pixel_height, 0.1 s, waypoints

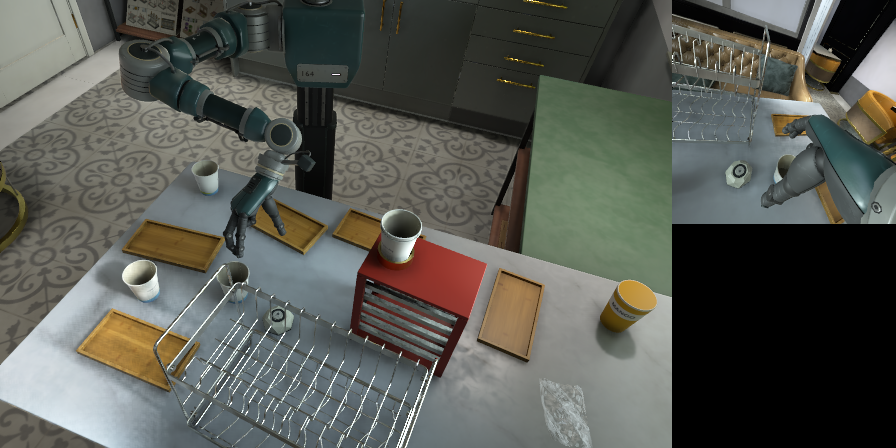R -126 736 644, 14 95 -30, -78 -8 -62, 95, tips 15 -8 124, 24 102 125, 6 102 125, -10 40 66, -21 39 60. Base. Camera 947, 3 73 69, 100 -5 0

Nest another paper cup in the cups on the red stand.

R239253154500499500499t500501500i500500500m500500500r500500500l500500500 B500500500
